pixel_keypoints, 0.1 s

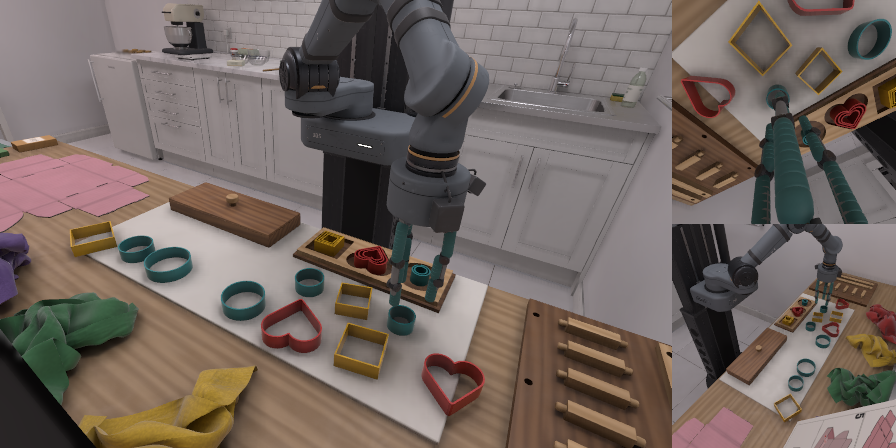R 114 99 563, -3 86 51, -94 -19 27, 51. Camera 437, 4 -86 -50

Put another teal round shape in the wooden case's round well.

R580514491591621491546604490
